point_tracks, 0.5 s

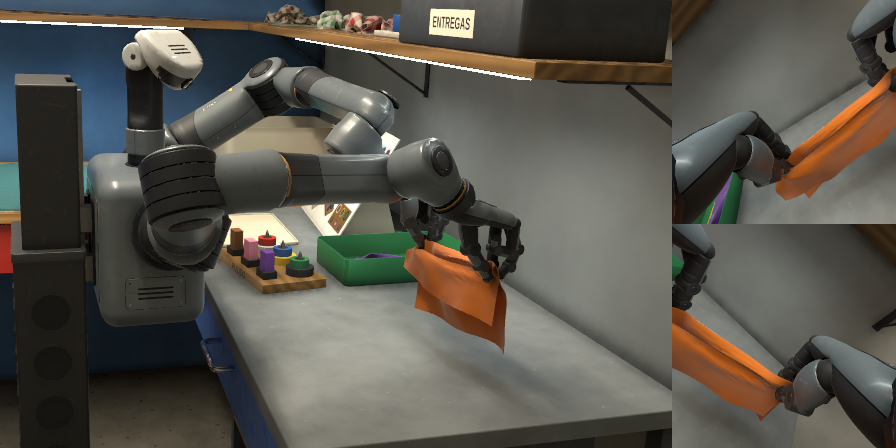R 236 72 1303, 16 94 30, 89 -27 38, 0, tips 15 38 122, 24 51 125, 6 57 121, -14 43 56. L 152 32 1459, 14 95 28, -90 23 -36, 0, tips 13 -44 121, 24 -53 126, 6 -61 121, -14 -43 56. Base. Camera 549, 5 -97 -24
0: (482.0, 195.3, 1.267)
1: (484.7, 272.1, 1.299)
2: (495.5, 268.3, 1.307)
3: (0.015, 0.038, 0.122)
4: (0.024, 0.051, 0.125)
5: (0.006, 0.057, 0.121)
6: (-0.014, 0.043, 0.056)
10: (416.5, 173.6, 1.426)
11: (419.2, 243.1, 1.456)
12: (429.4, 240.2, 1.463)
13: (0.013, -0.044, 0.121)
14: (0.024, -0.053, 0.126)
15: (0.006, -0.061, 0.121)
16: (-0.014, -0.043, 0.056)
base: (0.000, 0.000, 0.000)

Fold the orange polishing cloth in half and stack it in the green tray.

0: (481.8, 184.9, 1.318)
1: (488.4, 258.3, 1.352)
2: (497.0, 253.6, 1.362)
3: (0.020, 0.065, 0.110)
4: (0.022, 0.031, 0.116)
5: (0.006, 0.055, 0.120)
6: (-0.013, 0.042, 0.056)
10: (404.1, 164.7, 1.460)
11: (409.5, 232.6, 1.490)
12: (418.5, 229.2, 1.499)
13: (0.021, -0.070, 0.109)
14: (0.022, -0.031, 0.116)
15: (0.006, -0.058, 0.120)
16: (-0.013, -0.042, 0.057)
base: (0.000, 0.000, -0.001)
